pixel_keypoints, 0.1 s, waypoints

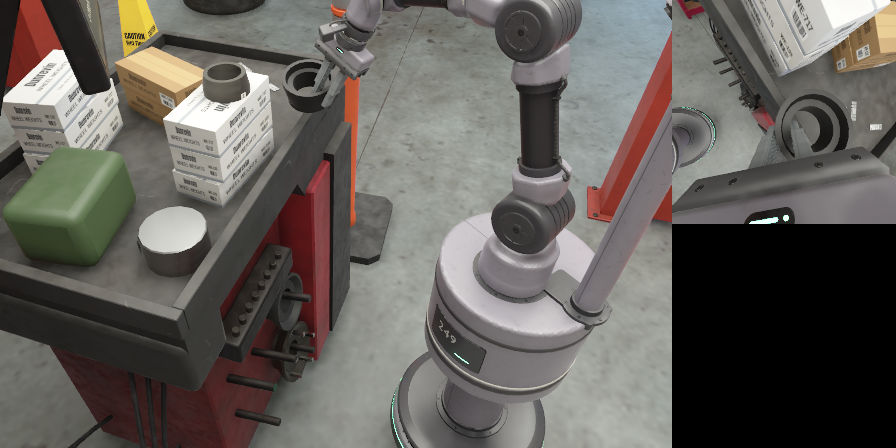R -30 -279 1182, -40 58 71, -72 -68 14, 23. Camera 1686, 1 -72 -69

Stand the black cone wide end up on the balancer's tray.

R475236522456305520451295518
